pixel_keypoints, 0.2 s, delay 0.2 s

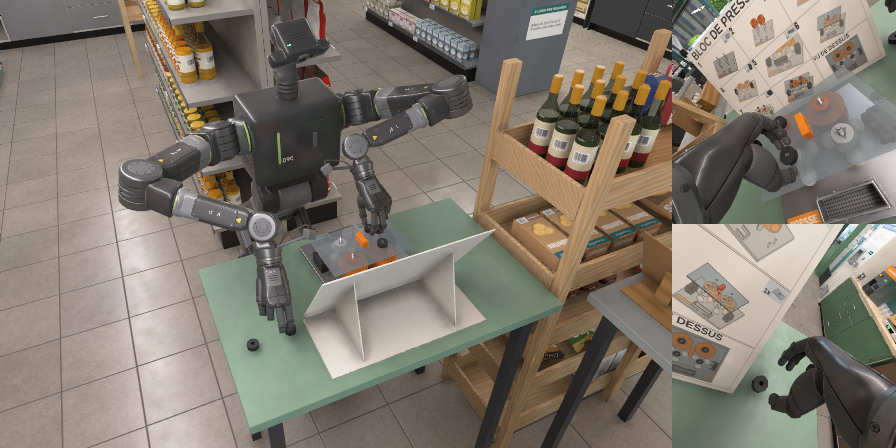R -124 219 1208, 1 78 63, 22 61 -76, 44, tips 15 17 124, 24 77 125, 6 77 125, -10 40 66, -21 39 59. L 94 5 1419, 0 78 63, -52 -53 66, 33, tips 15 -23 124, 23 -71 125, 6 -71 125, -10 -40 66, -22 -39 59. Base. Camera 992, -1 -78 -63

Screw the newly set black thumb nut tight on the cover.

R443583500444619502449654498t500500500i500500500m500500500r500500500l499500499 L533450501524502490540504511t500495500i500505500m500506500r500500499l500500500 B500500500
